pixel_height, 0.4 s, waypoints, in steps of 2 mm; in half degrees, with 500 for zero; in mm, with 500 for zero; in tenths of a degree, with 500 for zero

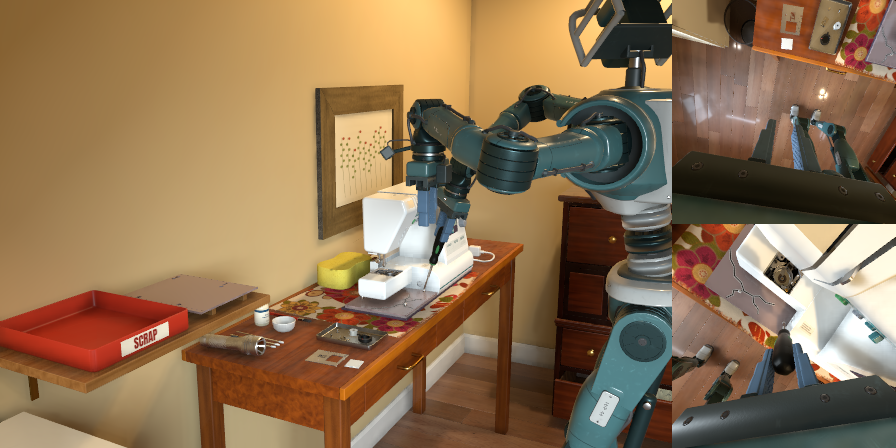R 284 430 1836, -24 95 18, -31 -25 92, 25. L 180 284 1356, 0 100 0, 51 0 86, 23. Base. Camera 1382, 0 21 98, 100 2 0

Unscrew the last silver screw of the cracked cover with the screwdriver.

R440233477497512502475 L426218549500499500500 B500500500
